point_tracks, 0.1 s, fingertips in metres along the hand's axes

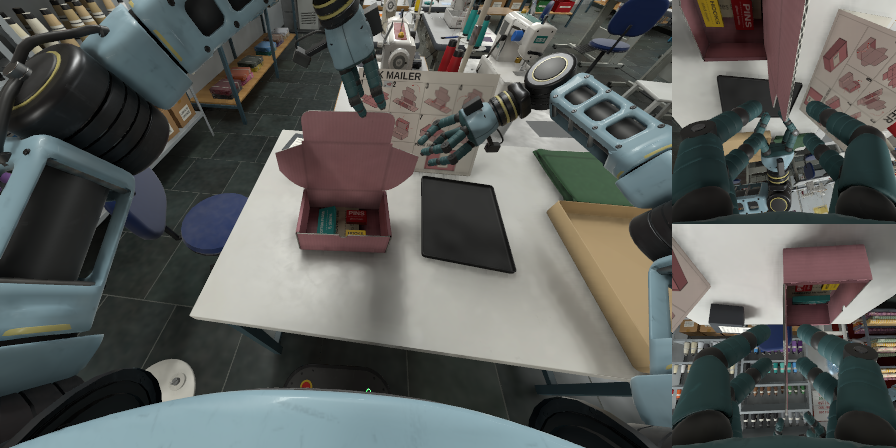R 217 -171 524, -74 36 56, -8 79 -61, 24, tips 19 -20 131, 19 20 131, -19 20 131, -19 -20 131. L 63 -241 422, 42 38 82, -3 -90 44, 40, tips 19 28 131, 19 -28 131, -19 -28 131, -19 28 131. Base. Head 3 53. Camera 1331, 0 -60 -80
0: (485.2, 117.6, 0.457)
1: (426.2, 144.5, 0.538)
2: (429.5, 155.4, 0.511)
3 thumb: (0.019, -0.020, 0.131)
4 index: (0.019, 0.020, 0.131)
5 middle: (-0.019, 0.020, 0.131)
6 ring: (-0.019, -0.020, 0.131)
10: (343.6, 24.4, 0.324)
11: (367.2, 85.1, 0.435)
12: (370.2, 105.7, 0.409)
13 thumb: (0.019, 0.028, 0.131)
14 index: (0.019, -0.028, 0.131)
15 middle: (-0.019, -0.028, 0.131)
16 ring: (-0.019, 0.028, 0.131)
base: (0.000, 0.000, 0.000)
head: (0.056, 0.924)

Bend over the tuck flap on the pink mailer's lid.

0: (476.7, 120.3, 0.467)
1: (420.1, 146.9, 0.547)
2: (423.4, 157.7, 0.520)
10: (346.5, 34.0, 0.334)
11: (368.5, 90.8, 0.446)
12: (371.8, 111.4, 0.420)
head: (0.057, 0.921)
